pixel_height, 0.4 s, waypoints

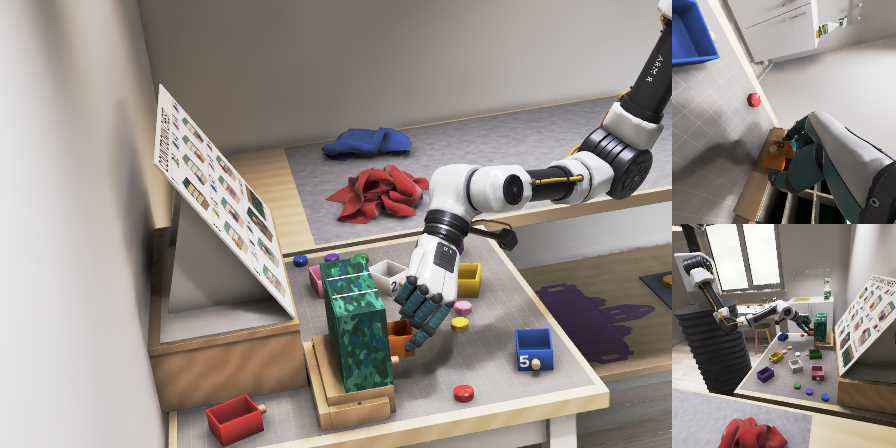R 25 698 1200, -61 79 -6, 10 0 -99, 29, tips 16 16 124, 15 75 125, 6 45 63, -10 43 56, -22 41 51. Base. Camera 772, -5 40 92, 99 11 0

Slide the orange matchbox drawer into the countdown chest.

R401332074500500500485t501518497i502483497m500500500r500499501l501499501 B500500500
